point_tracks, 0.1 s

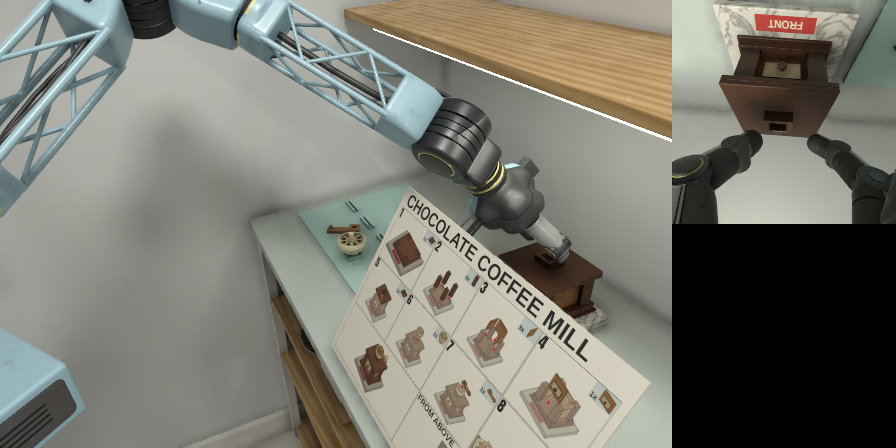R 334 28 851, 65 51 56, -37 -43 82, 49, tips 0 -36 176, 30 124 157, 0 36 178, -30 124 157. Base. Camera 1438, -8 -85 -52
0: (505.9, 200.9, 0.784)
1: (555.8, 250.2, 0.823)
2: (526.6, 230.7, 0.880)
3: (0.000, -0.036, 0.176)
4: (0.030, 0.124, 0.157)
5: (0.000, 0.036, 0.178)
6: (-0.030, 0.124, 0.157)
base: (0.000, 0.000, 0.000)

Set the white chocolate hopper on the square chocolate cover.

0: (482.6, 186.6, 0.809)
1: (535.3, 236.6, 0.843)
2: (501.1, 214.7, 0.912)
3: (0.000, -0.046, 0.176)
5: (0.000, 0.044, 0.178)
